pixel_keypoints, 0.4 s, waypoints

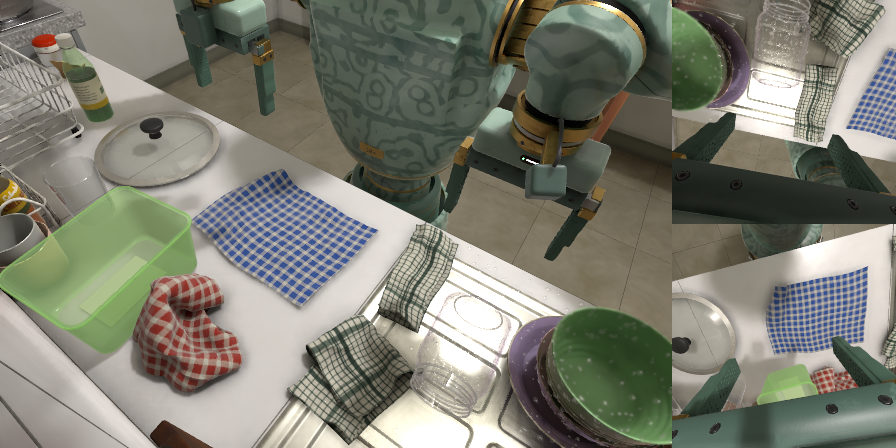R -140 -185 551, -2 66 75, 82 44 -37, 110. L 189 -1 457, -2 66 75, -82 -44 37, 110. Base. Camera 810, 2 -66 -75

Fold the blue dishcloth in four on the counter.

R387185550386290552423346531 L663362562594445560672533539 B500500500
